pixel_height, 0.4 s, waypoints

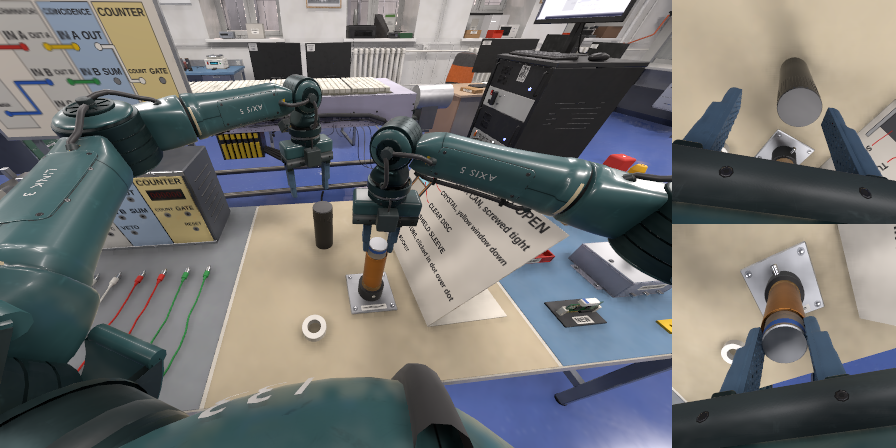R 85 331 315, 0 100 0, 100 0 -6, 37. L -66 304 490, 0 100 -1, 89 0 46, 75. Base. Head 18 41. Camera 498, 0 66 75, 100 0 0

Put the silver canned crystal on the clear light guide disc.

R378241177500500500523 L319191187
